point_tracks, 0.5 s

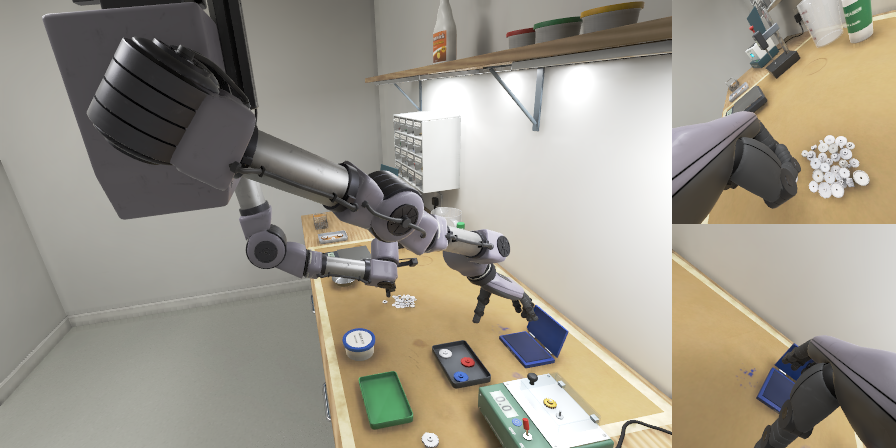R 404 225 897, 10 93 35, 99 -14 9, 96, tips 15 -12 123, 26 105 124, 5 106 125, -16 106 122, -40 102 103. L 158 218 1139, 10 93 35, 7 35 -94, 0, tips 31 -50 87, 20 -36 120, 5 -44 75, -11 -40 67, -27 -38 60. Base. Camera 1545, -10 -93 -35
0: (501.0, 270.7, 0.856)
1: (476.0, 317.6, 0.892)
2: (520.2, 309.9, 0.903)
3: (0.015, -0.012, 0.123)
4: (0.026, 0.105, 0.124)
5: (0.005, 0.106, 0.125)
6: (-0.016, 0.106, 0.122)
7: (-0.040, 0.102, 0.103)
10: (383.2, 258.2, 1.097)
11: (385.9, 294.1, 1.130)
12: (384.7, 290.7, 1.149)
13: (0.031, -0.050, 0.087)
14: (0.020, -0.036, 0.120)
15: (0.005, -0.044, 0.075)
16: (-0.011, -0.040, 0.067)
17: (-0.027, -0.038, 0.060)
base: (0.000, 0.000, 0.000)

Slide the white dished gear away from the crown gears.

0: (501.0, 270.7, 0.856)
1: (476.0, 317.6, 0.892)
2: (520.1, 309.8, 0.903)
10: (382.0, 259.2, 1.089)
11: (387.2, 293.2, 1.132)
12: (387.3, 289.2, 1.149)
13: (0.026, -0.043, 0.081)
14: (0.021, -0.050, 0.125)
15: (0.005, -0.044, 0.074)
16: (-0.012, -0.040, 0.067)
